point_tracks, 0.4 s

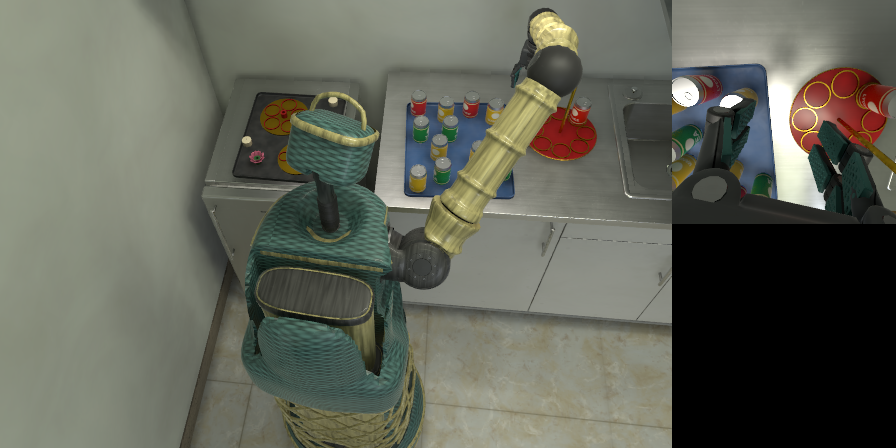R 615 -451 1936, 8 55 83, 91 31 -29, 72. Base. Camera 1602, -8 -55 -83
0: (534.7, 52.6, 1.835)
1: (513.1, 78.4, 1.949)
2: (541.9, 85.4, 1.922)
base: (0.000, 0.000, 0.000)

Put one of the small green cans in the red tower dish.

0: (501.7, 64.0, 1.846)
1: (481.6, 89.8, 1.957)
2: (510.4, 95.5, 1.934)
